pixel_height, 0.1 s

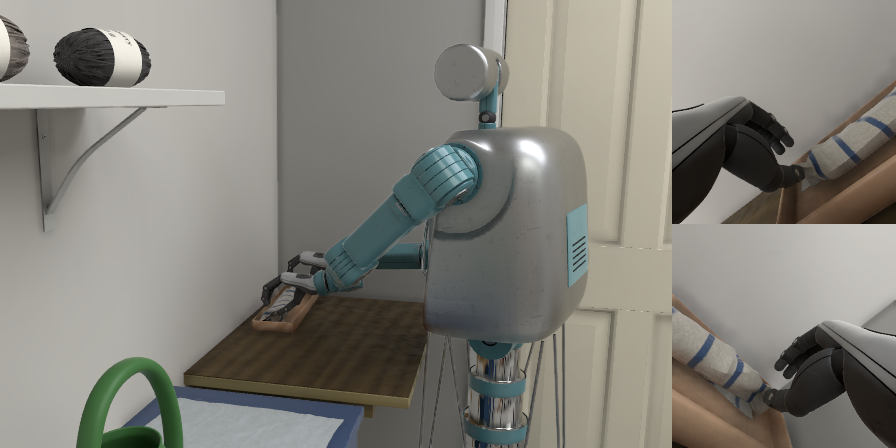R -114 539 2027, -51 78 36, -76 -60 23, 27, tips 15 26 124, 21 68 125, 4 68 125. L -157 540 1770, -59 80 11, 79 60 -13, 27, tips 15 -26 124, 21 -68 125, 4 -68 125. Base. Camera 600, 0 18 98, 100 -1 0

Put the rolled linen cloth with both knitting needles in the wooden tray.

R301271090499500496511t500494500i500504500m500506500 L280295089499500496511t500505500i500495500m500494500 B500500500
